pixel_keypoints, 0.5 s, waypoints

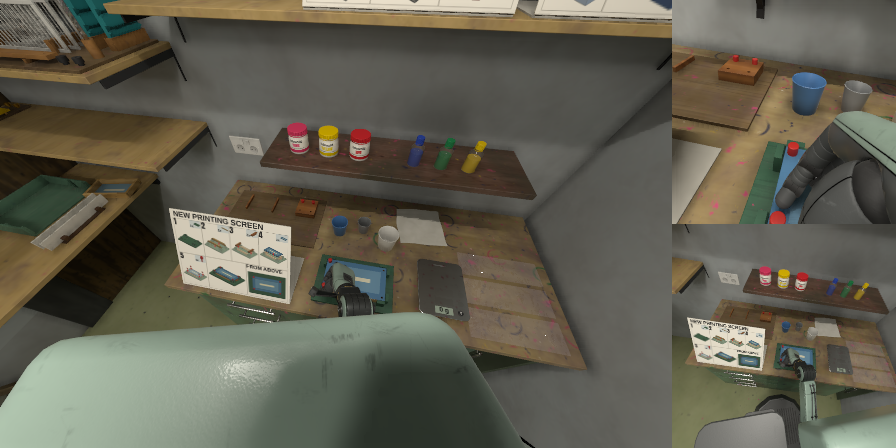R -38 209 779, -46 46 76, 30 -72 62, 12, tips 19 34 149, 20 78 150, 8 53 80, -13 49 72. Base. Head 86 52. Camera 811, 0 -62 -78

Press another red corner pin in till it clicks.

R505570486487590492489581484t500500500i500499500m500499508r500499507 B500500500 E499500
